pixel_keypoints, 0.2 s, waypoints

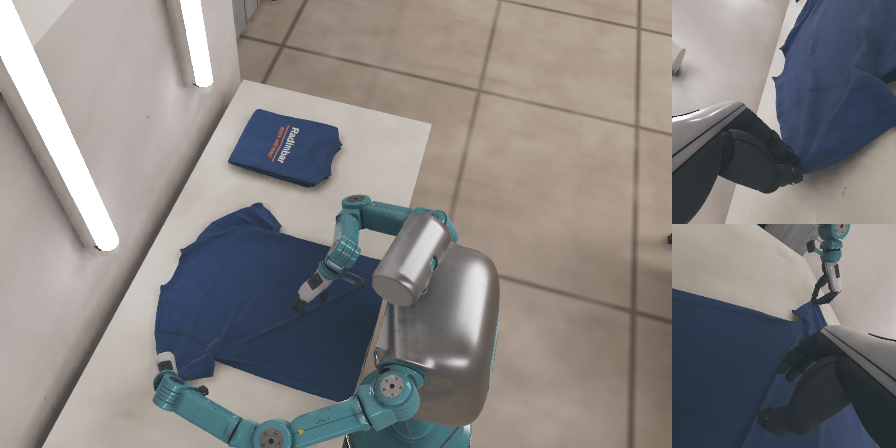R -69 235 1803, -4 56 83, -87 38 -30, 46, tips 15 16 124, 21 77 125, 4 78 125. L -466 417 1727, -24 50 83, 31 85 -43, 0, tips 15 -36 125, 21 -50 126, 5 -49 125. Base. Camera 1726, 4 -56 -83

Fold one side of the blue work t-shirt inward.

R476588497486611498464626496t500500500i500500500m500500500 L332702500t505459478i497527486m500511493 B500500500
